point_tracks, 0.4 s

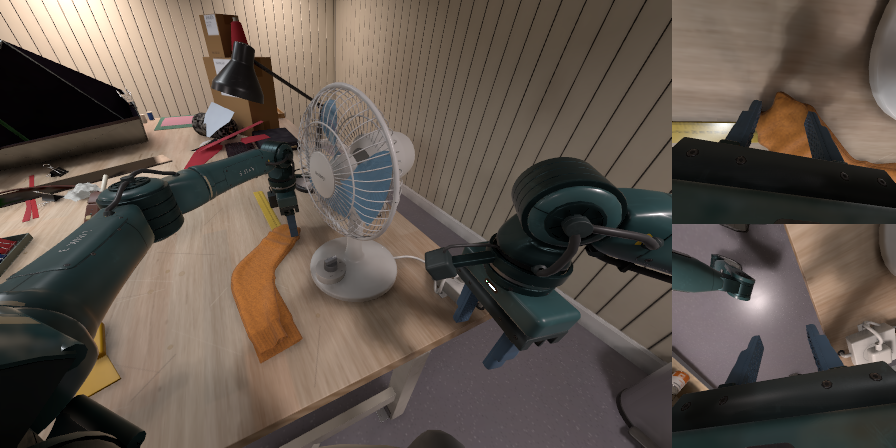R 190 150 333, 0 81 59, -20 -57 79, 55. L -125 6 707, 8 82 57, 28 53 -80, 55. Base. Head 20 36. Camera 1204, 0 -81 -59
0: (514.8, 272.5, 0.262)
1: (496.5, 362.8, 0.303)
2: (459.7, 310.6, 0.362)
10: (283.2, 187.1, 0.638)
11: (293.3, 232.3, 0.677)
12: (289.6, 218.2, 0.737)
base: (0.000, 0.000, 0.000)
head: (0.350, 0.627)

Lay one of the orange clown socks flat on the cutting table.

0: (514.7, 272.5, 0.262)
1: (496.3, 362.7, 0.303)
2: (459.6, 310.7, 0.362)
10: (284.2, 191.9, 0.647)
11: (294.1, 236.3, 0.685)
12: (290.4, 222.0, 0.745)
